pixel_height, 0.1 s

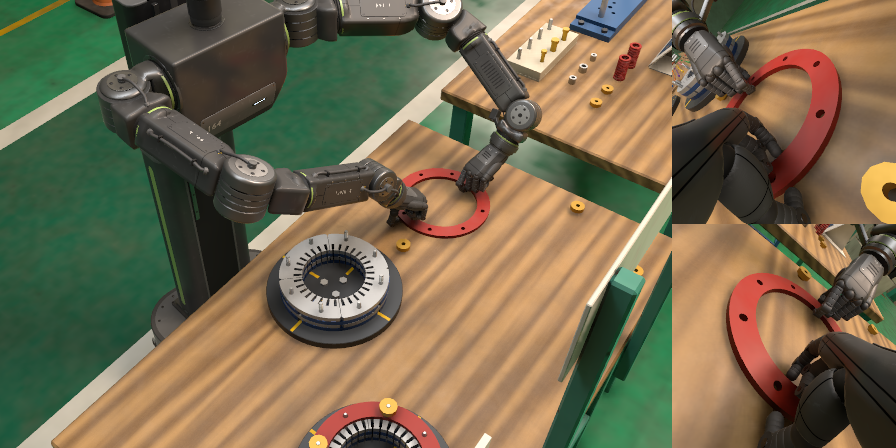R 143 1174 1132, 0 100 0, 86 0 52, 21, tips 13 16 90, 14 63 92, 5 36 63, -8 34 56, -18 33 50. L 304 1174 1229, 0 100 0, 86 0 52, 21, tips 14 -16 90, 14 -62 91, 5 -37 63, -8 -34 56, -18 -33 50. Base. Camera 1172, -1 72 69, 100 1 0

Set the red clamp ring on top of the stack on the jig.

R405219000500500500496t500500500i501494500m500500500r500500501l500500500 L473187000500500500497t500498500i500504500m500500500r500500500l500499499 B500500500
